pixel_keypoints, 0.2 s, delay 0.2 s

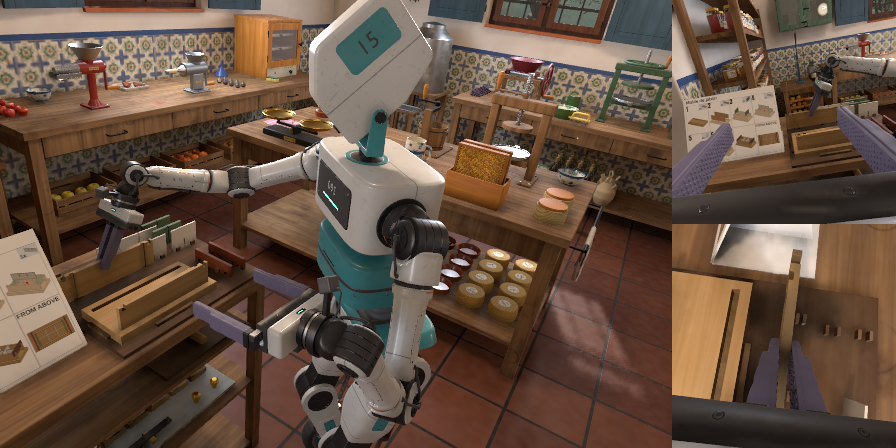R -630 108 1296, -35 94 5, -83 -33 45, 11. L -179 118 829, -82 -26 51, 57 -31 76, 128. Base. Camera 853, 10 -88 -46

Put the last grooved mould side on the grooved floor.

R303488477292553482287549478 L450637500425575500364629500 B500500500
